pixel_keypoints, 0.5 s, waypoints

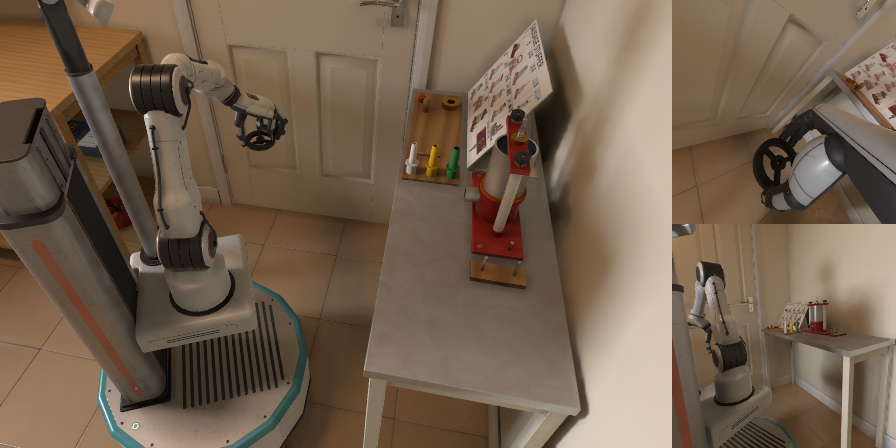R -251 -291 1589, 1 70 71, 89 -32 31, 90, tips 22 8 177, 34 119 178, 9 120 178, -14 61 79, -31 59 72. Base. Camera 1594, -1 -70 -71

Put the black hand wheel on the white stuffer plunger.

R415270441406327445434316443t501532498i498483499m500485498r499500500l501500500 B500500500
